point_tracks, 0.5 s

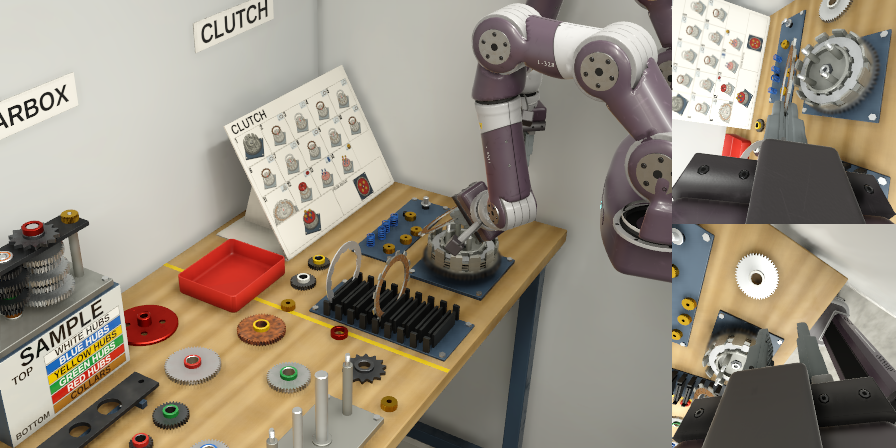R 368 -132 1923, 0 87 50, 99 -7 11, 30. L 228 -17 1713, -24 5 97, 53 84 9, 3. Base. Camera 1019, 0 -87 -50
0: (519.7, 104.6, 1.863)
1: (502.4, 159.7, 1.921)
2: (526.0, 158.2, 1.926)
10: (485.6, 209.9, 1.596)
11: (463.0, 219.0, 1.714)
12: (456.5, 208.6, 1.712)
base: (0.000, 0.000, 0.000)

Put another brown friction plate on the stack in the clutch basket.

0: (519.7, 104.7, 1.863)
1: (502.4, 159.7, 1.921)
2: (526.0, 158.2, 1.926)
10: (511.9, 230.1, 1.644)
11: (475.8, 222.9, 1.754)
12: (473.8, 212.8, 1.748)
